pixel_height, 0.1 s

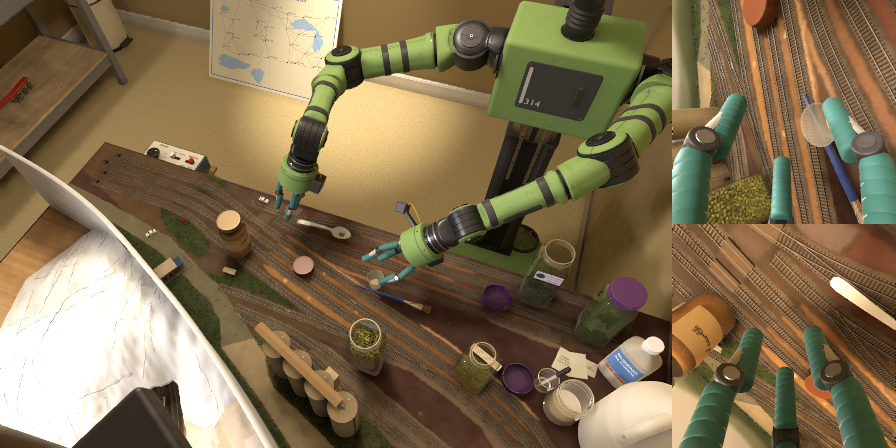R -175 978 693, -33 93 -17, 74 36 57, 34. L 36 988 535, -77 64 -4, 36 49 80, 60. Camera 1069, -5 83 55, 100 6 0

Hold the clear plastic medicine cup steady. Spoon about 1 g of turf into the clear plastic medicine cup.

R291204088515501494500 L377265081
